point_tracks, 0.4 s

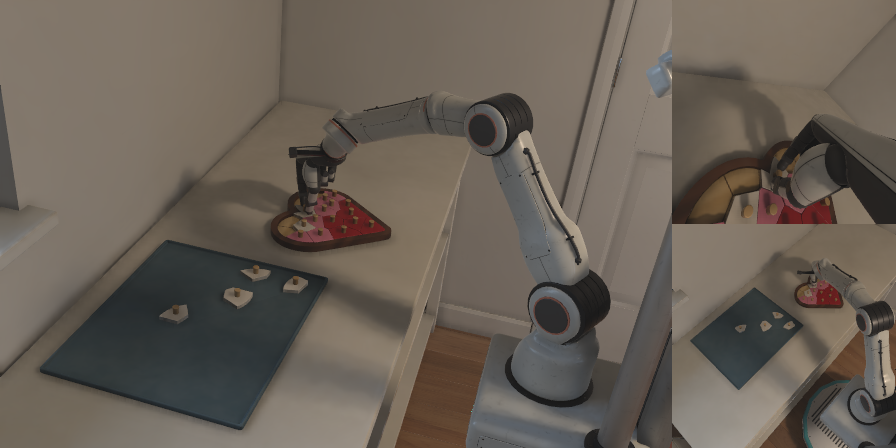R -73 -53 1970, -12 86 50, -33 -51 79, 3, tips 21 48 177, 23 83 179, 9 62 96, -14 59 85, -30 57 77. Base. Camera 1775, 7 -86 -50
0: (310.5, 158.9, 1.910)
1: (307.1, 204.0, 1.961)
2: (304.4, 199.6, 1.979)
3: (0.021, 0.048, 0.177)
4: (0.023, 0.083, 0.179)
5: (0.009, 0.062, 0.096)
6: (-0.014, 0.059, 0.085)
7: (-0.030, 0.057, 0.077)
base: (0.000, 0.000, 0.000)

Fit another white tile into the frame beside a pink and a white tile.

0: (307.1, 147.5, 1.877)
1: (304.3, 194.0, 1.927)
2: (300.9, 189.0, 1.947)
3: (0.021, 0.047, 0.177)
4: (0.022, 0.086, 0.179)
5: (0.009, 0.061, 0.100)
6: (-0.014, 0.058, 0.089)
7: (-0.030, 0.057, 0.081)
